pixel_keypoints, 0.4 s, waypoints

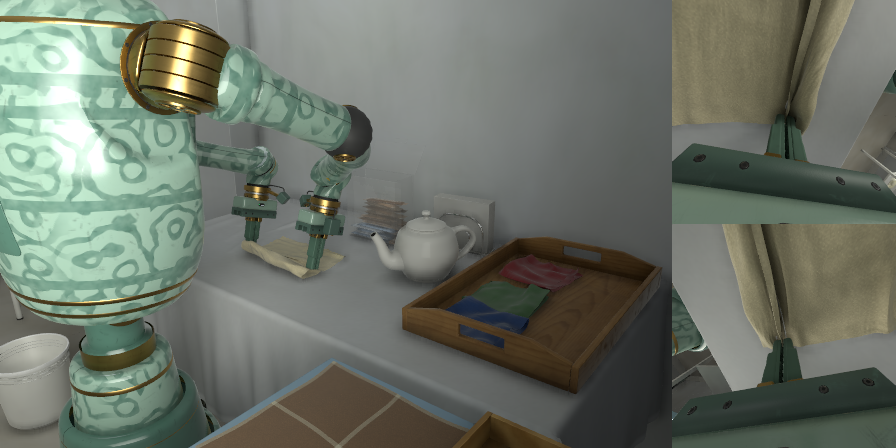R -53 90 1235, -20 97 11, 67 5 74, 2. L -220 53 1391, -13 99 7, -67 -4 -74, 2. Base. Camera 495, -5 -95 -31

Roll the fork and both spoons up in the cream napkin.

R486481500472557498480557502 L420461501409528497420529505
